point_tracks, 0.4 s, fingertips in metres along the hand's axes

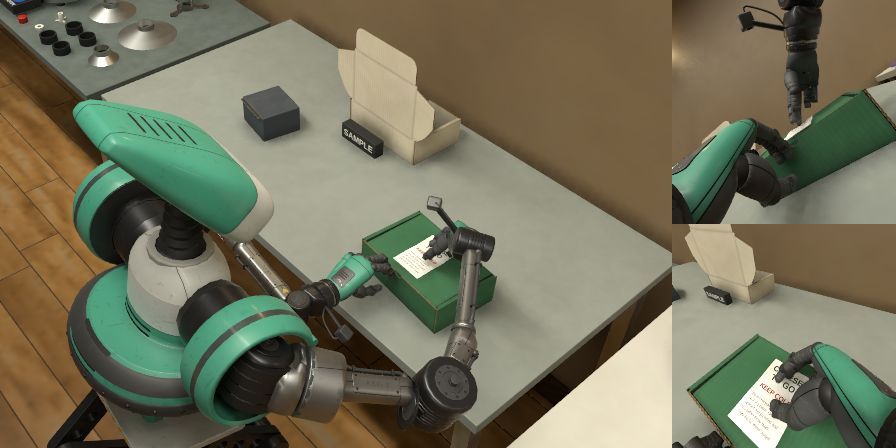R 202 55 1693, -51 41 76, 57 -49 65, 31, tips 15 28 124, 24 65 125, 8 82 128, -10 40 66, -21 39 60. L 96 118 1693, 55 16 82, -51 84 18, 20, tips 15 -29 124, 24 -65 125, 6 -65 125, -10 -40 66, -22 -39 59. Base. Camera 2066, 1 -73 -68
0: (467.7, 225.7, 1.602)
1: (425.4, 255.6, 1.677)
2: (437.4, 243.1, 1.710)
3 thumb: (0.015, 0.028, 0.124)
4 index: (0.024, 0.065, 0.125)
5 middle: (0.008, 0.082, 0.128)
6 ring: (-0.010, 0.040, 0.066)
7 little: (-0.021, 0.039, 0.060)
10: (349.8, 273.2, 1.595)
11: (375.7, 287.5, 1.697)
12: (385.8, 271.4, 1.690)
13 thumb: (0.015, -0.029, 0.124)
14 index: (0.024, -0.065, 0.125)
15 middle: (0.006, -0.065, 0.125)
16 ring: (-0.010, -0.040, 0.066)
17 little: (-0.022, -0.039, 0.059)
base: (0.000, 0.000, 0.000)

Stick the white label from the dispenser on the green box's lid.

0: (452.5, 236.0, 1.597)
1: (410.5, 265.7, 1.670)
2: (421.6, 254.5, 1.701)
5 middle: (0.005, 0.072, 0.129)
6 ring: (-0.009, 0.040, 0.066)
10: (350.3, 272.5, 1.596)
11: (375.8, 287.2, 1.698)
12: (386.0, 271.0, 1.691)
14 index: (0.024, -0.065, 0.126)
15 middle: (0.006, -0.064, 0.126)
17 little: (-0.021, -0.039, 0.059)
